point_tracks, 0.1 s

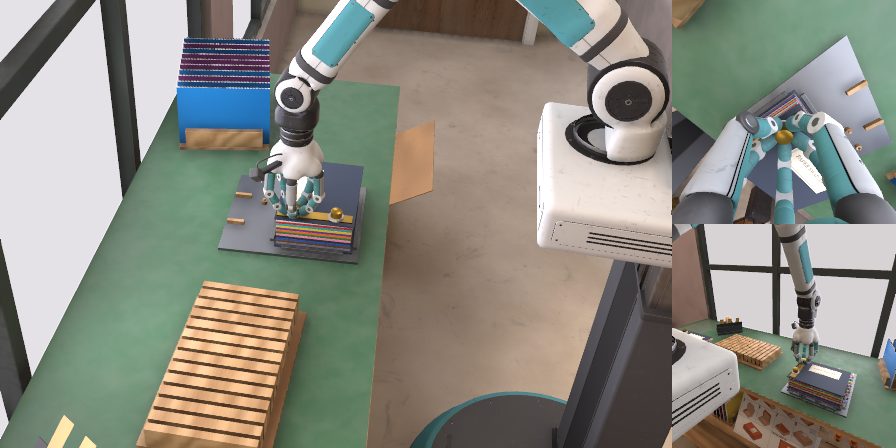R -78 -33 1641, -5 79 61, 11 -60 79, 18, tips 0 -17 146, 16 -6 146, 10 13 146, -9 14 146, -16 -4 146. Base. Camera 1076, 6 -79 -61
0: (295.1, 151.6, 1.568)
1: (292.1, 211.2, 1.626)
2: (295.1, 199.4, 1.656)
3: (0.000, -0.017, 0.146)
4: (0.016, -0.006, 0.146)
5: (0.010, 0.013, 0.146)
6: (-0.009, 0.014, 0.146)
7: (-0.016, -0.004, 0.146)
base: (0.000, 0.000, 0.000)

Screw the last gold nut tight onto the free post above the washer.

0: (295.0, 151.7, 1.569)
1: (290.3, 208.2, 1.634)
2: (296.5, 202.6, 1.649)
3: (0.000, -0.007, 0.140)
4: (0.002, 0.000, 0.137)
5: (0.001, 0.002, 0.138)
6: (-0.002, 0.002, 0.138)
7: (-0.002, -0.002, 0.137)
